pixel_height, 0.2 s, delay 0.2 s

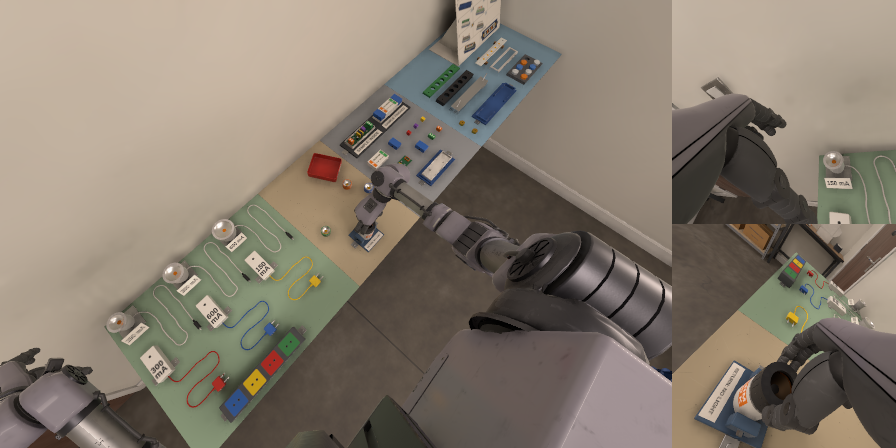R 117 890 344, 0 100 1, -71 1 -71, 50, tips 15 14 124, 23 79 126, 5 79 125, -12 43 56, -28 41 51. L -599 636 -76, -12 98 15, 96 15 -25, 96, tips 15 12 123, 26 -105 124, 5 -106 125, -16 -106 122, -40 -102 103. Base. Camera 998, 0 93 36, 100 0 0

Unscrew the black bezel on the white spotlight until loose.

R367223109499406499486t500502500i500499500m500498500r500500501l500500500 L057363362500500500500
